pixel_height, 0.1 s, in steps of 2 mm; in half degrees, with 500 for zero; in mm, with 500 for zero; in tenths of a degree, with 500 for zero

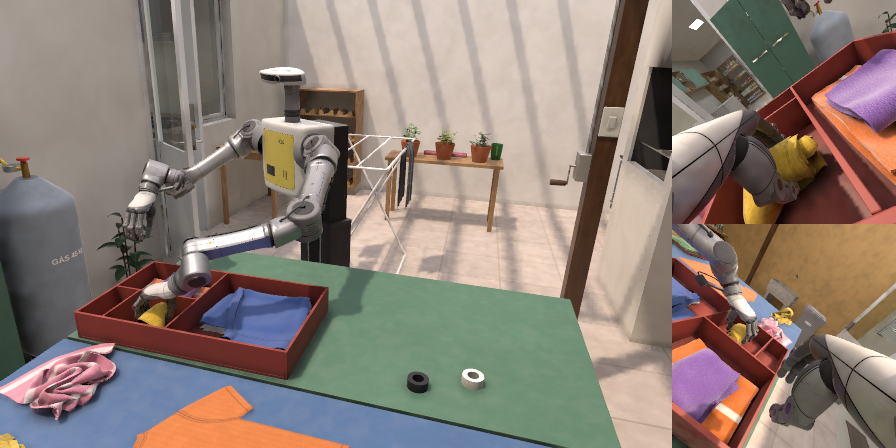R -635 590 1479, -3 98 -18, -16 -18 -97, 40, tips 14 23 134, 25 79 135, 7 79 136, -11 79 131. L -517 749 1221, -21 98 5, 96 22 -19, 45, tips 14 -20 134, 25 -81 136, 7 -82 136, -11 -82 132. Base. Camera 1595, 1 34 94, 100 -2 0

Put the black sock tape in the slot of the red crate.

R143234502500500500501t500500500r500500500 L156316424500500501505t499504500i500497500m500497500r500497500 B500500500
